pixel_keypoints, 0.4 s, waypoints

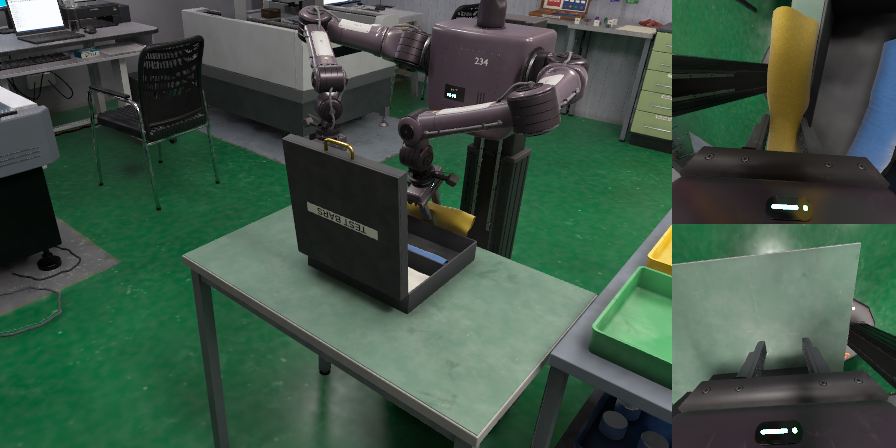R -24 -132 1621, -1 88 48, 67 -35 65, 52. L 260 -41 1535, 31 61 73, -58 73 -37, 39. Base. Camera 797, 1 -88 -48

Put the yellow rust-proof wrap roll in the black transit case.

R491371500 L575444481579499482589479481 B500500500
